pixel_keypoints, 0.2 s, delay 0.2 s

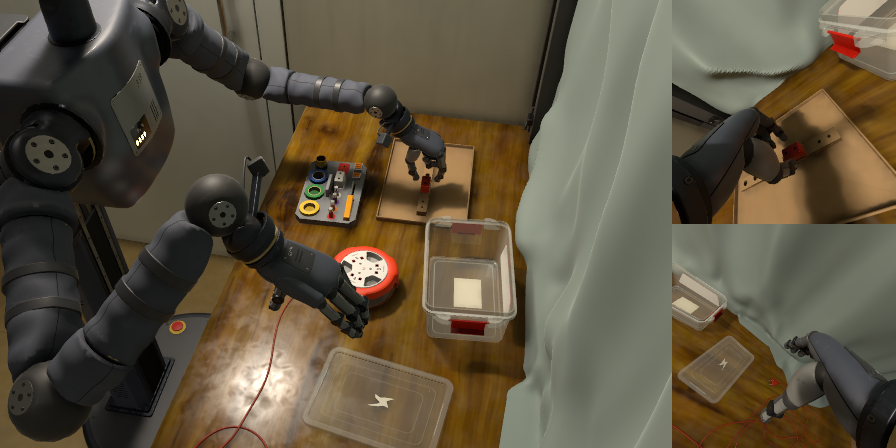R -25 115 923, 3 70 72, 98 11 -16, 96, tips 15 -12 123, 21 106 124, 4 106 125, -13 107 122, -28 104 102. L 211 -111 1590, 7 70 71, -98 -7 17, 20, tips 15 -23 124, 15 -71 126, 6 -44 74, -10 -40 66, -21 -39 59. Base. Camera 1123, -4 -70 -72

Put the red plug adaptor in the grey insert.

R475537500 L589375506582434506596436507t500500500i500500500m500500500r500500500l500500499 B500500500
